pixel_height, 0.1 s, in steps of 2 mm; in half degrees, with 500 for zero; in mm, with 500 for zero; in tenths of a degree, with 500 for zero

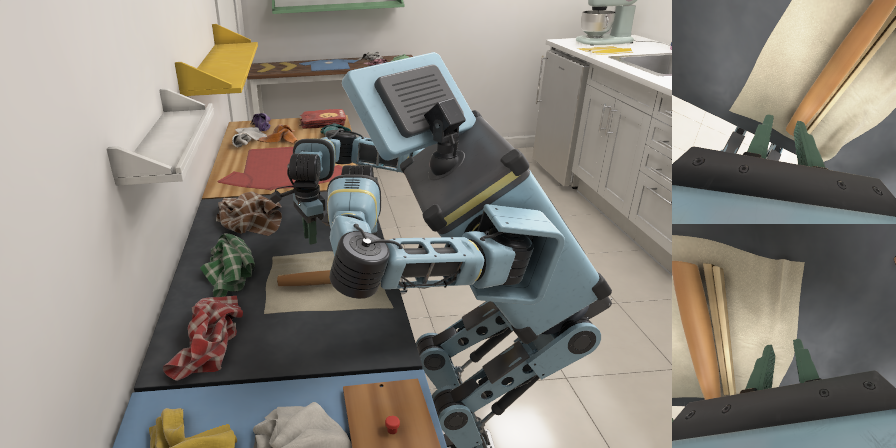R -102 732 1327, 0 100 1, -39 -1 92, 27. L 29 705 1160, 0 100 0, -38 0 93, 30. Base. Camera 1600, -2 46 89, 100 4 0

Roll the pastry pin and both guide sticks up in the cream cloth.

R303234435501485500503 L363252448500484500500 B500500500
